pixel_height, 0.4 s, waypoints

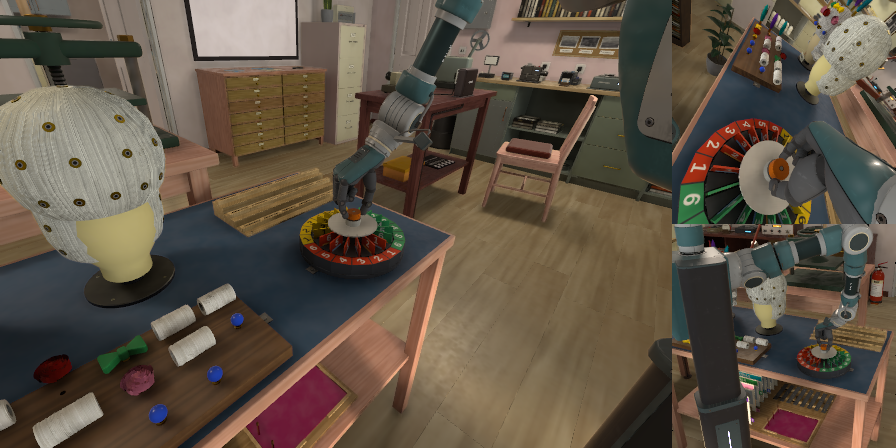R 47 319 610, -1 100 0, -91 -1 -42, 17, tips 15 21 125, 15 63 126, 7 43 74, -10 41 66, -22 39 59. Base. Camera 414, 2 50 87, 100 -4 0

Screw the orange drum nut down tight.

R351210095500520499483t501513497i502489496m500500497r500500497l501500498 B500500500
